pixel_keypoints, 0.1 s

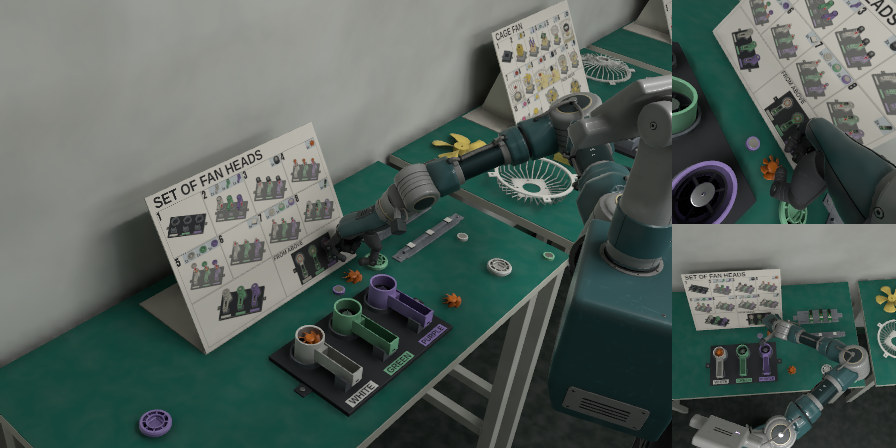R 33 81 1632, -8 82 57, -98 -18 12, 12, tips 17 27 107, 17 66 107, 6 43 74, -9 40 66, -21 39 59. Base. Camera 1035, 7 -82 -57

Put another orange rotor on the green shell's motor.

R521493506521566506508563506t500500499i500500500m500500500r500500500l500500500 B500500500
